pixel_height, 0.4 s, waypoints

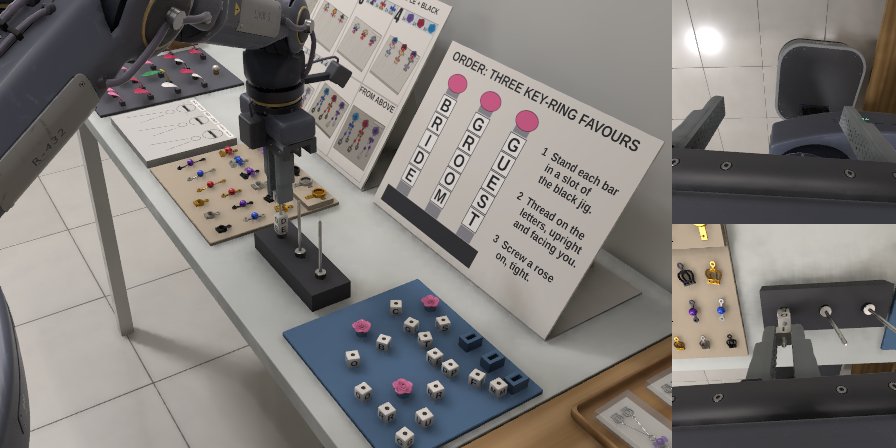R -71 515 845, 0 100 0, 55 0 -83, 13. L -341 385 803, 0 100 0, 42 0 -91, 110. Base. Camera 615, 0 56 83, 100 0 0

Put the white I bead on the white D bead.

R280201080501499500515 L041111230500500500500
